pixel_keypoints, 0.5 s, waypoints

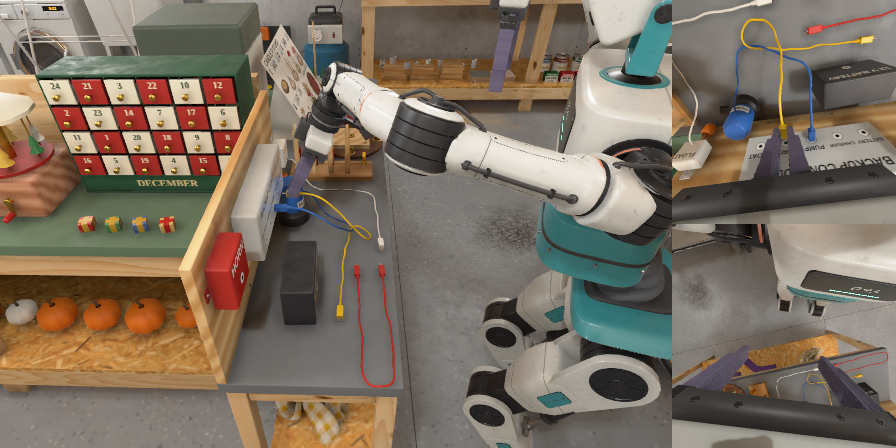R 340 -310 906, 2 78 62, -40 57 -71, 128. L -91 -78 956, -40 71 58, -4 62 -78, 12. Base. Camera 696, -2 -78 -62

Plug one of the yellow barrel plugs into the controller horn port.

L474381501453450506453443497 B500500500
